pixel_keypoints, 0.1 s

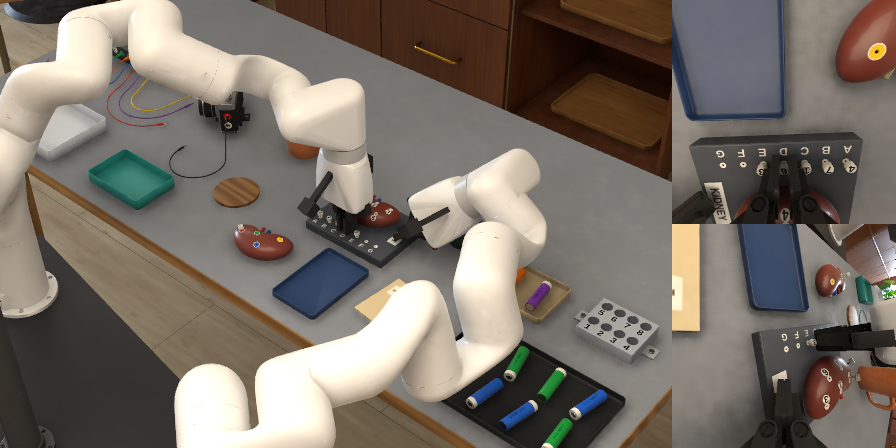R 127 14 1991, -66 38 65, -46 -88 5, 0. L 20 -9 2014, 4 77 64, -73 -42 54, 8. Camera 1332, -3 -77 -64

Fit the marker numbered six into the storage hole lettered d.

R618480505573529504566511504 L508415501506490500514497502
